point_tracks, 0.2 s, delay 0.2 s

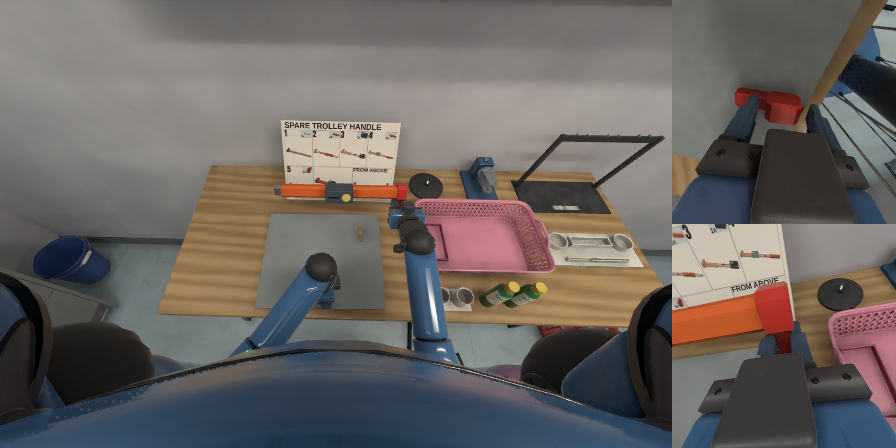R 202 -67 821, -1 -52 86, 100 2 2, 22. L -34 220 804, 0 51 86, 14 85 -51, 69. Base. Head 1 59. Camera 847, 0 -51 -86
0: (406.9, 221.2, 0.718)
1: (391.2, 202.0, 0.820)
2: (404.0, 202.2, 0.821)
10: (322.5, 280.8, 0.701)
11: (325.9, 307.2, 0.782)
12: (322.6, 279.2, 0.827)
base: (0.000, 0.000, 0.000)
head: (0.012, 1.034)

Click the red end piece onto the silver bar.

0: (407.4, 221.3, 0.717)
1: (394.5, 201.9, 0.818)
2: (400.6, 202.1, 0.819)
10: (322.5, 281.0, 0.701)
11: (325.1, 299.9, 0.793)
12: (323.4, 286.2, 0.815)
head: (0.009, 1.034)
